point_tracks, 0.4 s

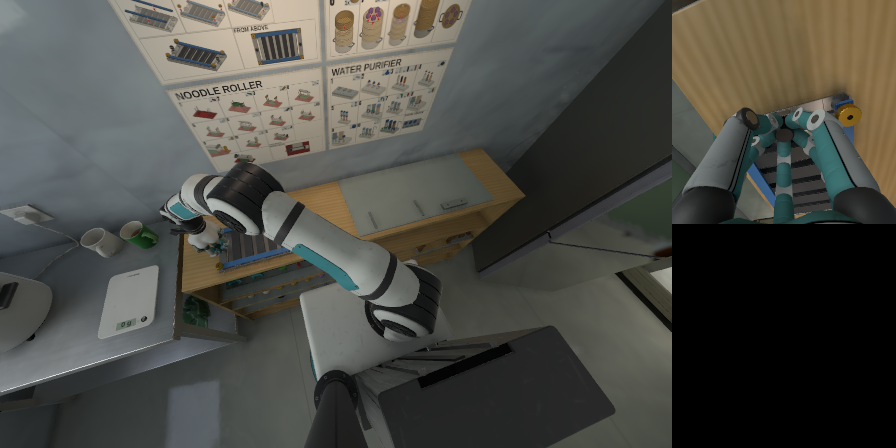R -456 87 864, 0 51 86, 81 -50 30, 18, tips 0 -16 146, 16 -5 146, 10 14 146, -10 14 146, -16 -5 145. Base. Camera 1631, 0 -51 -86
0: (200.9, 230.6, 0.761)
1: (212.0, 248.3, 0.859)
2: (221.4, 243.1, 0.870)
3: (0.000, -0.016, 0.146)
4: (0.016, -0.005, 0.146)
5: (0.010, 0.014, 0.146)
6: (-0.010, 0.014, 0.146)
7: (-0.016, -0.005, 0.145)
base: (0.000, 0.000, 0.000)

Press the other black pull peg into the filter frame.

0: (200.6, 230.3, 0.759)
1: (213.7, 247.0, 0.859)
2: (219.4, 243.9, 0.866)
3: (0.000, 0.000, 0.137)
4: (-0.007, 0.002, 0.131)
5: (-0.005, -0.005, 0.131)
6: (0.004, -0.005, 0.132)
7: (0.005, 0.001, 0.132)
